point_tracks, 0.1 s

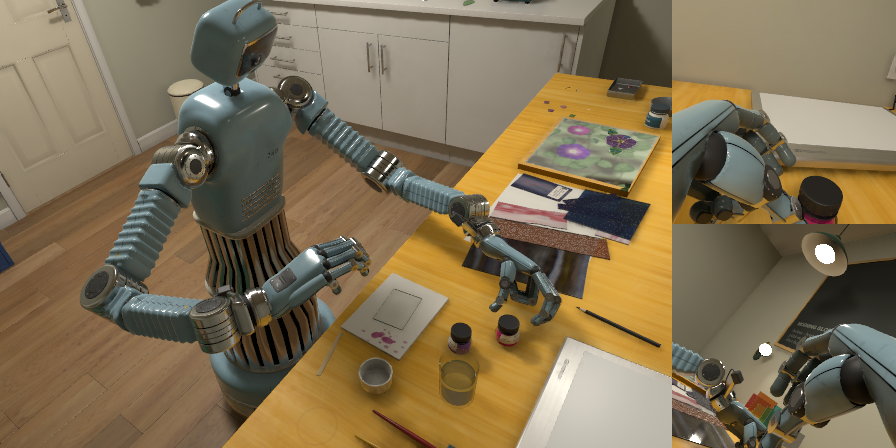R 16 94 887, 64 37 67, 61 -78 -14, 44, tips 16 60 127, 25 120 127, 6 120 127, -11 121 122, -28 124 106. L 359 174 979, -33 94 -9, -82 -23 53, 64, tips 16 -49 128, 26 -129 127, 6 -129 127, -10 -63 72, -20 -61 63. Camera 819, -10 -79 -61
0: (298.2, 252.8, 0.807)
1: (333.2, 288.4, 0.892)
2: (354.7, 261.2, 0.883)
3: (0.016, 0.060, 0.127)
4: (0.025, 0.120, 0.127)
5: (0.006, 0.120, 0.127)
6: (-0.011, 0.121, 0.122)
7: (-0.028, 0.124, 0.106)
10: (532.3, 253.3, 0.990)
11: (493.9, 303.4, 1.001)
12: (536.5, 317.2, 0.957)
13: (0.016, -0.049, 0.128)
14: (0.026, -0.129, 0.127)
15: (0.006, -0.129, 0.127)
16: (-0.010, -0.063, 0.072)
17: (-0.020, -0.061, 0.063)

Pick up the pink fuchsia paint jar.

0: (298.2, 252.9, 0.807)
1: (333.2, 288.5, 0.892)
2: (354.7, 261.3, 0.883)
3: (0.016, 0.058, 0.127)
7: (-0.027, 0.124, 0.106)
10: (528.4, 267.0, 0.990)
11: (490.1, 317.0, 1.001)
12: (532.7, 331.4, 0.956)
15: (0.006, -0.130, 0.127)
